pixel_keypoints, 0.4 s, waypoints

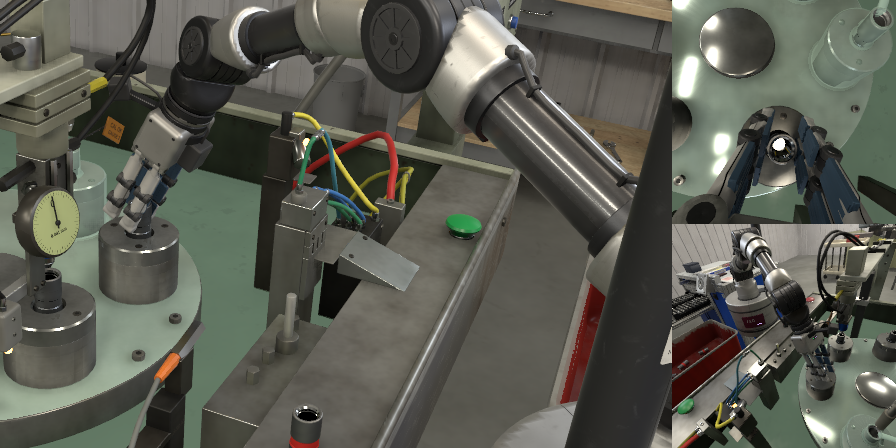R -261 -26 1246, -50 67 55, 40 -39 83, 30. Camera 670, 11 -88 -46

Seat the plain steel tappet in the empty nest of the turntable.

R336373502282487494313458508
